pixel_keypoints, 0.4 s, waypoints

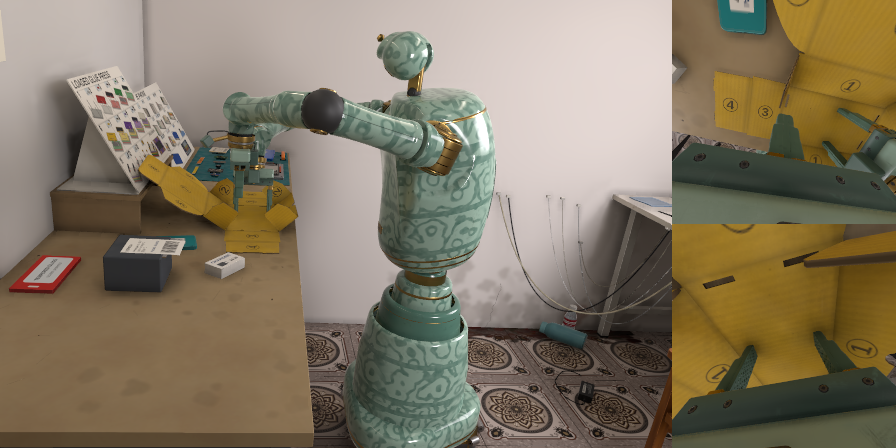R -239 -38 1579, -4 100 4, 99 3 17, 80. L -250 -80 1423, -10 94 33, -15 -34 93, 0. Base. Camera 528, 9 -94 -33

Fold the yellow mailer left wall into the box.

R417423502397485502434486503 L382392495373456492373460492 B500500500
